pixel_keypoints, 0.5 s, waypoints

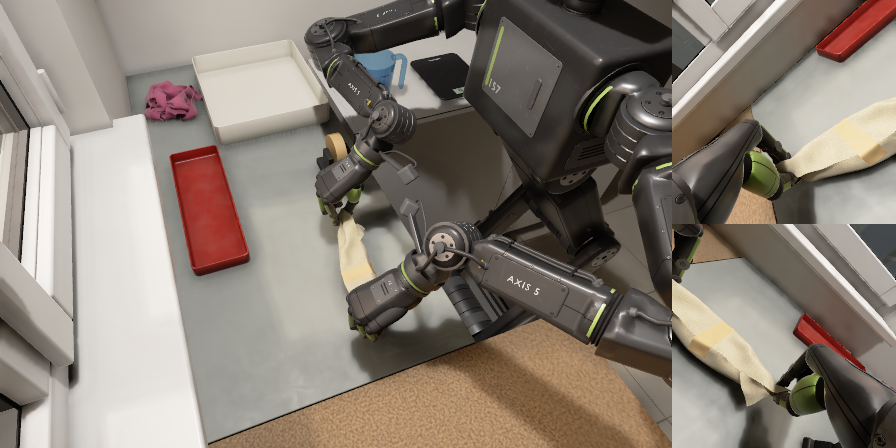R 4 -9 912, -1 64 77, -92 28 -25, 0, tips 14 36 125, 17 51 126, 6 45 63, -10 41 57, -21 41 51. L 53 165 767, -1 64 77, 96 -22 20, 0, tips 16 -29 124, 22 -44 123, 6 -44 124, -10 -42 56, -22 -41 51. Base. Camera 743, 1 -64 -77

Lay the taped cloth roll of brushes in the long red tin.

R499416483t502515495i502486495m500500500r499502498l500500500 L534581478534639480524643481t500490498i499503499m500502499r500500499l500500500 B500500500
